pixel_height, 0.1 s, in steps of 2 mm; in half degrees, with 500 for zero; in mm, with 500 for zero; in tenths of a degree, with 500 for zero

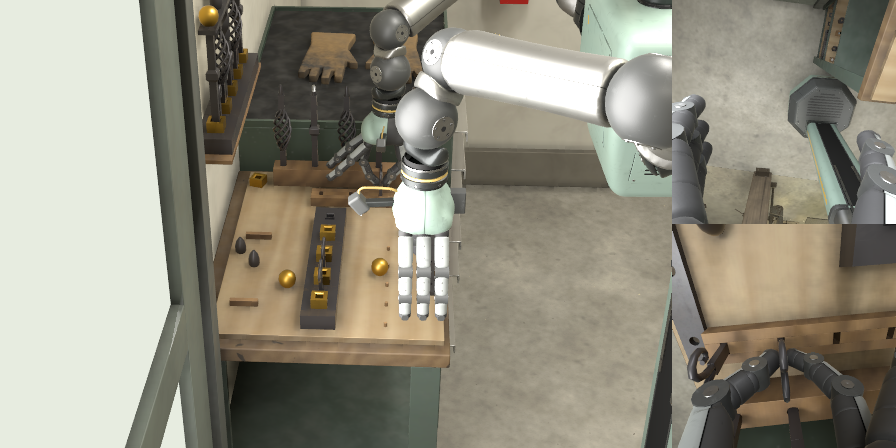R 80 1095 1958, -7 100 -1, -100 -7 6, 1, tips 0 -11 145, 23 99 132, 0 7 147, -23 102 129. L 106 842 1238, 0 100 0, 3 0 100, 126, tips 0 76 145, 23 -74 147, 0 -74 147, -23 -74 147. Base. Camera 2025, 0 52 85, 100 1 0

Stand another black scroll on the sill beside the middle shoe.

R380177465500500500499t500520489i500494504m500469480r500494505
